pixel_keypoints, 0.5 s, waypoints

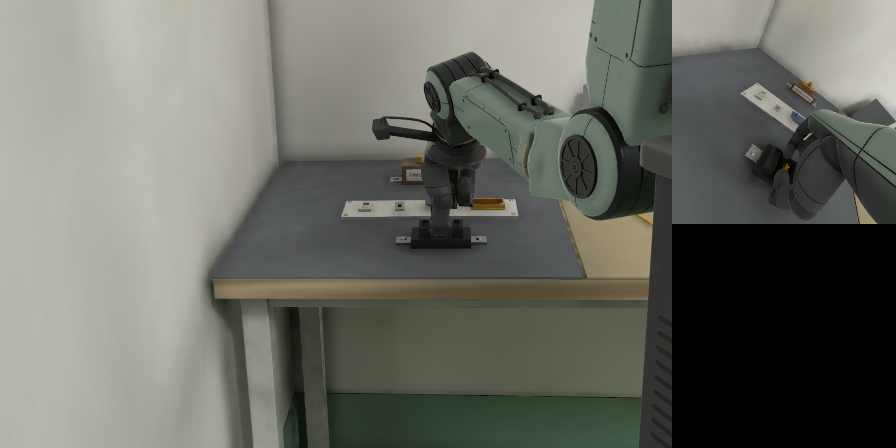R 147 9 1366, 1 95 33, 11 -33 94, 11, tips 23 35 129, 24 76 131, 8 53 78, -14 51 69. Camera 1300, -5 -94 -33

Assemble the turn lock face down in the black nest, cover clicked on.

R604386500602514499602502502t500499500i500501500m500500500r500500500
